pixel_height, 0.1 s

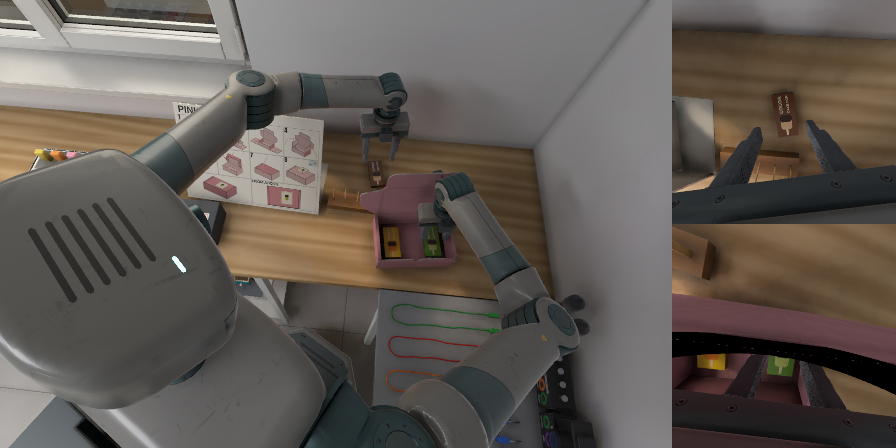R 283 1006 438, 5 100 0, 100 -5 3, 52. L 128 950 677, -1 100 -2, 100 1 9, 70. Base. Camera 1056, 0 90 43, 100 0 0

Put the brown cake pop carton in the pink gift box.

R438227109500498500500 L377160081502500499500 B500500500
